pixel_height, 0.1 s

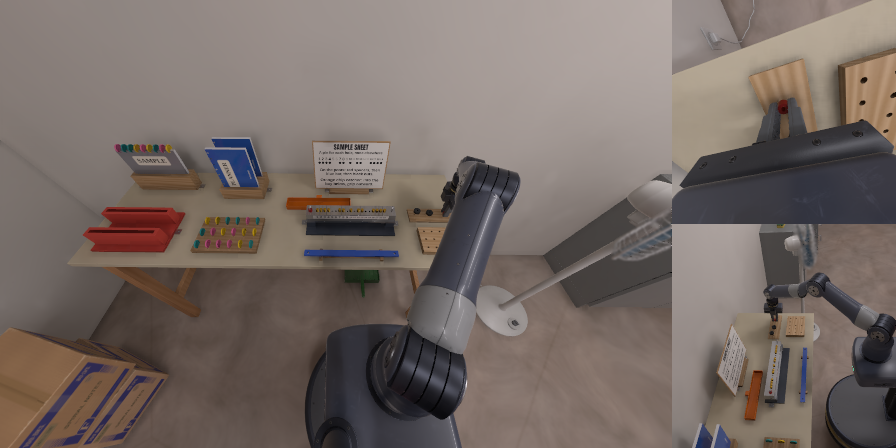R 452 701 609, 0 100 0, -1 0 -100, 14. Base. Head 0 52. Camera 723, 0 79 61, 100 0 0

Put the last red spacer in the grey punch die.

R445209036500500500494 B500500500 E499500
